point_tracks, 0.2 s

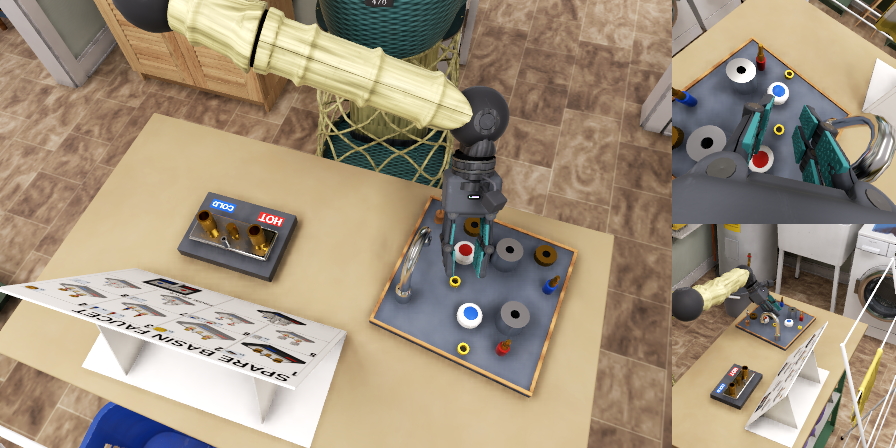R 208 59 800, 1 93 36, -100 -2 8, 36. Camera 834, -7 -49 -87
0: (469.9, 188.8, 0.756)
1: (481.1, 260.1, 0.797)
2: (445.7, 259.2, 0.802)

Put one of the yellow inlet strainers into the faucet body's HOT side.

0: (463.6, 204.3, 0.776)
1: (476.5, 272.8, 0.817)
2: (442.1, 272.7, 0.821)
